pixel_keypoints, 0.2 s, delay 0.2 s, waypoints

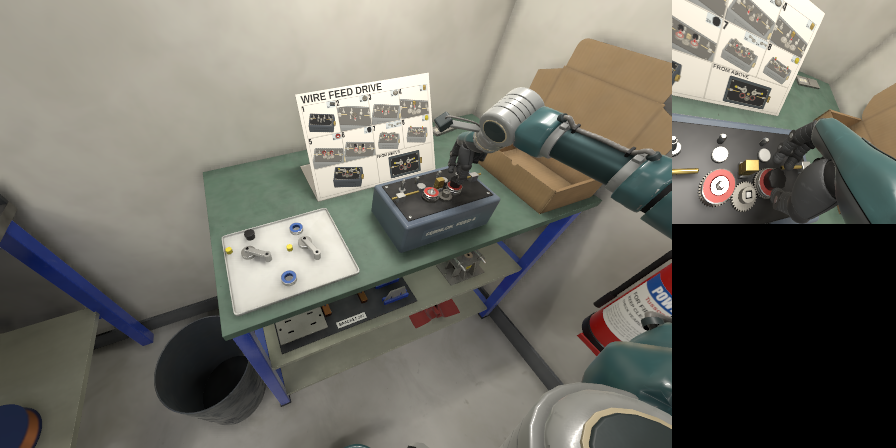R 293 -123 685, 0 68 74, 17 -73 67, 26, tips 10 25 124, 25 66 126, 5 66 125, -10 42 57, -22 42 51. Camera 1442, 0 -67 -74

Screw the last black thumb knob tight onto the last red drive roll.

R619348477606432468599406491t504490501i499512500m501512500r500498505l501499504
